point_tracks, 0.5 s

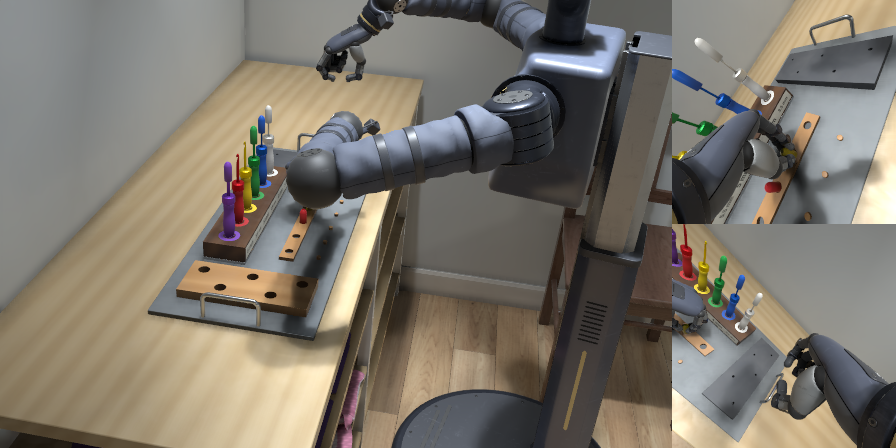R 10 -323 1826, -5 87 49, -100 -3 -4, 11, tips 17 28 106, 18 66 108, 6 44 74, -10 40 66, -21 39 59. L -54 -58 1720, -4 87 49, 69 38 -61, 6, tips 16 -35 124, 24 -54 126, 7 -58 125, -9 -40 62, -21 -39 56. Base. Camera 854, 5 -87 -50
0: (342.0, 29.8, 1.767)
1: (346.2, 82.0, 1.827)
2: (332.5, 81.4, 1.826)
3: (0.017, 0.028, 0.106)
4: (0.018, 0.066, 0.108)
5: (0.006, 0.044, 0.074)
6: (-0.010, 0.040, 0.066)
7: (-0.021, 0.039, 0.059)
10: (311.7, 144.8, 1.660)
11: (314.1, 198.1, 1.712)
12: (306.1, 193.8, 1.727)
13: (0.016, -0.035, 0.124)
14: (0.024, -0.054, 0.126)
15: (0.007, -0.058, 0.125)
16: (-0.009, -0.040, 0.062)
17: (-0.021, -0.039, 0.056)
base: (0.000, 0.000, 0.000)

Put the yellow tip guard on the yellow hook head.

0: (342.1, 29.7, 1.767)
1: (346.4, 81.9, 1.827)
2: (332.6, 81.4, 1.826)
5: (0.006, 0.044, 0.075)
6: (-0.010, 0.040, 0.065)
10: (298.3, 108.7, 1.600)
11: (300.3, 164.6, 1.653)
12: (293.9, 161.3, 1.665)
13: (0.016, -0.043, 0.122)
14: (0.023, -0.050, 0.125)
15: (0.006, -0.053, 0.123)
16: (-0.010, -0.041, 0.058)
17: (-0.021, -0.040, 0.053)
